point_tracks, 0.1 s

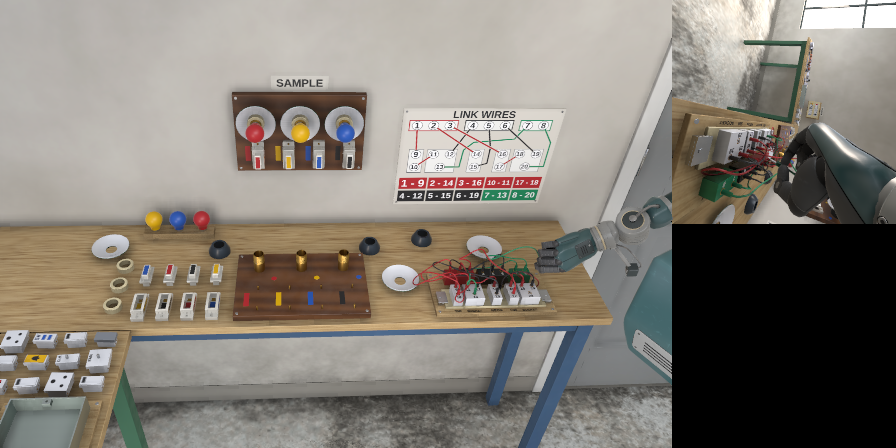R 480 88 1411, -62 12 77, -66 45 -60, 0, tips 18 38 106, 19 53 108, 6 45 63, -10 43 56, -22 42 51. Base. Camera 1916, 3 -78 -63
0: (583.1, 256.1, 1.319)
1: (537.5, 257.9, 1.417)
2: (533.7, 262.0, 1.405)
3: (0.018, 0.038, 0.106)
4: (0.019, 0.053, 0.108)
5: (0.006, 0.045, 0.063)
6: (-0.010, 0.043, 0.056)
7: (-0.022, 0.042, 0.051)
base: (0.000, 0.000, 0.000)

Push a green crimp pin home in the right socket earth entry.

0: (574.2, 270.9, 1.323)
1: (533.0, 267.4, 1.429)
2: (528.0, 270.8, 1.419)
3: (0.022, 0.064, 0.085)
4: (0.026, 0.028, 0.086)
6: (-0.010, 0.042, 0.056)
7: (-0.021, 0.041, 0.051)
